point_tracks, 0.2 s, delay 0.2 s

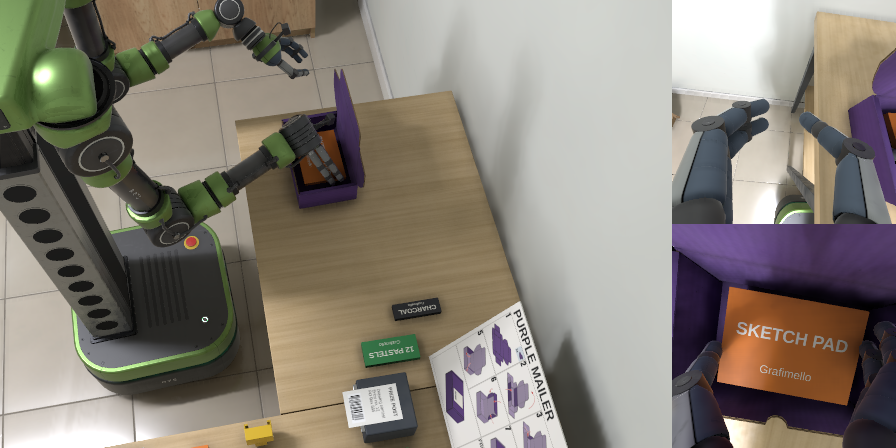R -41 -178 1921, 32 32 89, 46 77 -44, 126, tips 0 -77 142, 12 94 133, -12 87 139. L -89 -417 1991, 71 19 68, 22 86 -46, 33, tips 0 26 146, 12 -24 146, -12 -24 146. Base. Camera 2434, 2 -48 -88
0: (301.7, 131.9, 1.814)
1: (305.9, 131.4, 1.953)
2: (332.2, 173.8, 1.888)
3: (0.000, -0.077, 0.142)
4: (0.012, 0.094, 0.133)
5: (-0.012, 0.087, 0.139)
10: (265.2, 47.0, 1.909)
11: (302.8, 70.7, 1.978)
12: (298.7, 55.1, 2.003)
13: (0.000, 0.026, 0.146)
14: (0.012, -0.024, 0.146)
15: (-0.012, -0.024, 0.146)
base: (0.000, 0.000, 0.000)

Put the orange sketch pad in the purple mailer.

0: (301.9, 141.0, 1.845)
1: (306.2, 139.8, 1.984)
2: (332.0, 181.7, 1.920)
3: (0.000, -0.068, 0.145)
4: (0.012, 0.096, 0.132)
5: (-0.012, 0.076, 0.144)
10: (265.2, 47.0, 1.909)
11: (302.7, 70.7, 1.978)
12: (298.7, 55.1, 2.003)
14: (0.012, -0.025, 0.147)
